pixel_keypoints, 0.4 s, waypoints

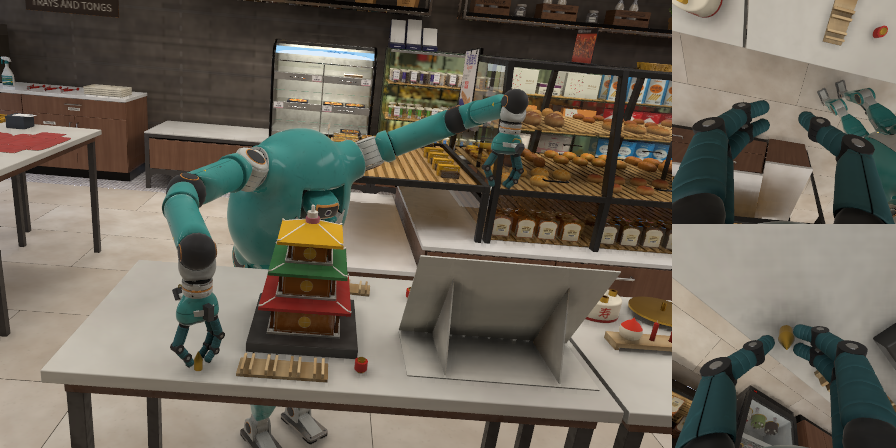R -286 274 1136, -8 94 32, 66 -19 73, 20, tips 0 -19 145, 12 18 147, -12 18 147. L 485 -124 1626, -9 94 32, -98 -3 -17, 32, tips 0 25 145, 12 -24 146, -12 -24 146. Base. Camera 678, 8 -94 -32

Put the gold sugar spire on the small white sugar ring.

R362625504356706508367698499t500508500i500493500m500493500 L669376500653436500671437501t500499500i500500500m500501500 B500500500
